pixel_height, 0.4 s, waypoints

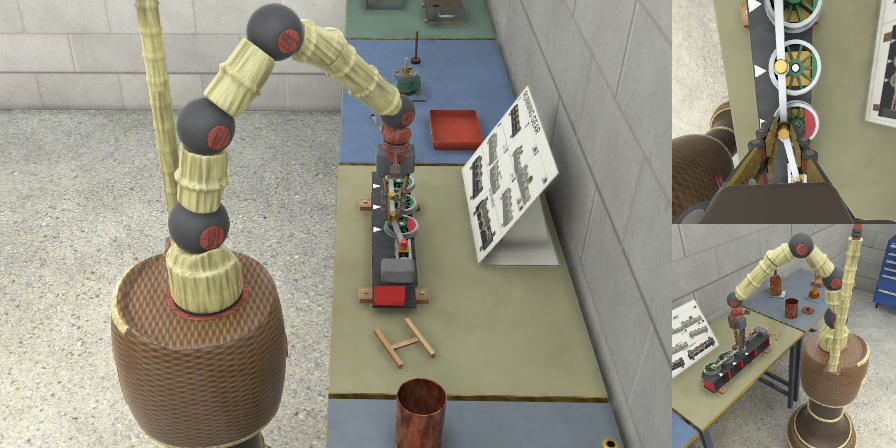R 134 1196 1691, 0 100 0, 100 0 -3, 21. Base. Camera 1345, 0 59 81, 100 1 0

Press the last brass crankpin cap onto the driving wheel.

R392207153500500500508 B500500500
